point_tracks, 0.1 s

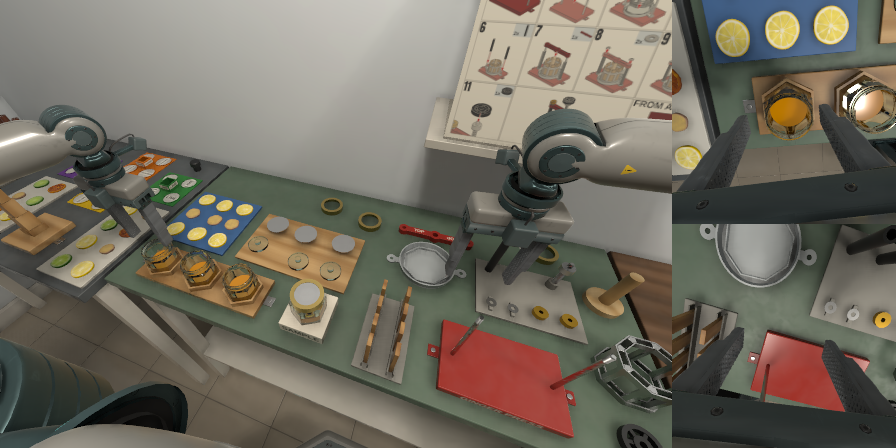R 268 89 512, 0 70 71, 98 14 -14, 93. L -438 26 641, 0 70 71, 96 20 -20, 82. Base. Head 20 45. Camera 584, 0 -71 -71
0: (506.3, 225.9, 0.427)
1: (446.7, 265.7, 0.520)
2: (510.2, 275.4, 0.504)
10: (119.7, 194.4, 0.555)
11: (166.7, 238.6, 0.631)
12: (130.9, 229.5, 0.651)
base: (0.000, 0.000, 0.000)
head: (0.348, 0.785)

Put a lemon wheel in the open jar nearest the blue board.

0: (506.1, 225.7, 0.428)
1: (446.5, 265.5, 0.520)
2: (509.9, 275.2, 0.505)
10: (124.0, 176.3, 0.584)
11: (167.3, 218.6, 0.664)
12: (134.5, 215.2, 0.673)
